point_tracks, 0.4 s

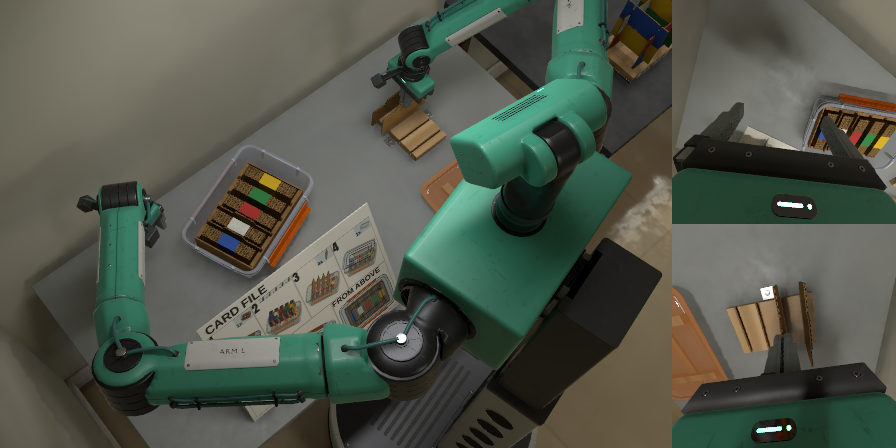R 165 -290 1947, -4 42 90, -64 -70 30, 2. L -388 48 1665, -3 41 91, 48 -79 37, 110. Base. Camera 1749, 3 -41 -91
0: (410.9, 70.2, 1.839)
1: (407.9, 103.3, 1.944)
2: (401.7, 97.2, 1.951)
10: (131.3, 221.9, 1.556)
11: (161.1, 221.2, 1.689)
12: (124.6, 272.7, 1.641)
base: (0.000, 0.000, 0.000)

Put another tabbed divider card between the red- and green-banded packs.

0: (386.1, 73.5, 1.774)
1: (383.4, 107.7, 1.879)
2: (379.2, 101.0, 1.886)
10: (131.2, 222.1, 1.556)
11: (160.9, 221.3, 1.689)
12: (124.5, 272.9, 1.641)
